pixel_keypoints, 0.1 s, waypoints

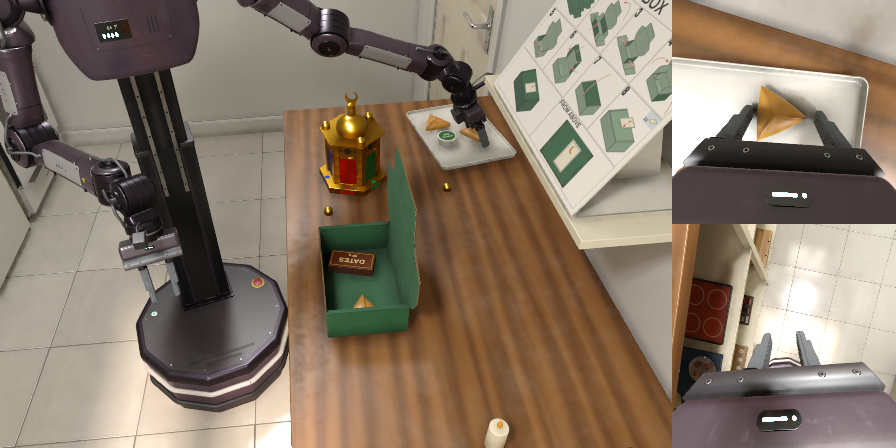R -343 137 1140, 18 92 34, -93 27 -24, 35. L 405 -260 1632, 42 59 69, 27 64 -72, 90. Base. Camera 1796, -4 -74 -67

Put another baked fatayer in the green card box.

R312518500 L627319501647380501630350501 B500501500
